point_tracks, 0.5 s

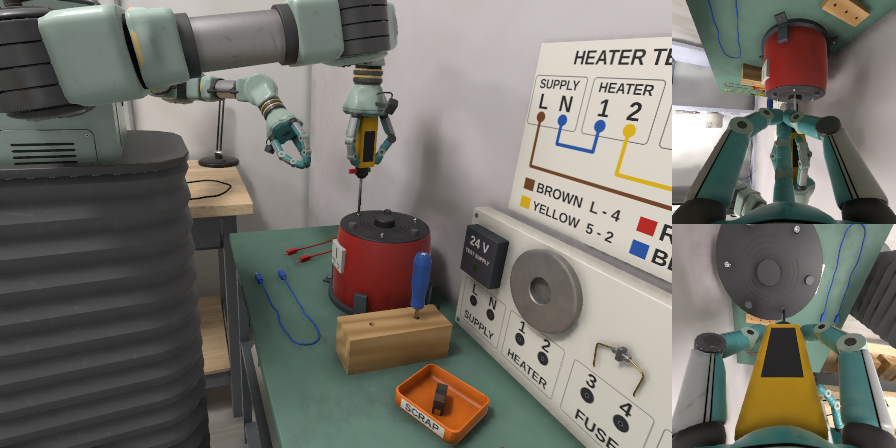R 57 -143 882, -4 93 36, -100 -5 2, 41, tips 0 -30 146, 25 14 146, -23 13 145. L -76 -149 988, 49 82 -29, 40 9 91, 0, tips 0 7 146, 6 -5 147, -7 -4 147. Base. Camera 481, 5 -93 -35
0: (365.4, 98.1, 0.839)
1: (375.5, 157.1, 0.881)
2: (347.3, 155.7, 0.882)
3: (0.000, -0.030, 0.146)
4: (0.025, 0.014, 0.146)
5: (-0.023, 0.013, 0.145)
10: (280.7, 123.4, 1.024)
11: (305.1, 161.8, 0.997)
12: (301.2, 159.9, 0.979)
13: (0.000, 0.007, 0.146)
14: (0.006, -0.005, 0.147)
15: (-0.007, -0.004, 0.147)
base: (0.000, 0.000, 0.000)

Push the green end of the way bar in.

0: (365.3, 102.4, 0.842)
1: (371.7, 160.9, 0.884)
2: (350.4, 159.6, 0.885)
3: (0.001, 0.000, 0.131)
4: (-0.009, -0.011, 0.120)
5: (0.006, -0.006, 0.127)
10: (280.9, 123.5, 1.024)
11: (305.3, 161.8, 0.998)
12: (301.4, 159.9, 0.980)
13: (0.000, 0.003, 0.145)
14: (0.001, -0.003, 0.144)
15: (-0.003, -0.002, 0.144)
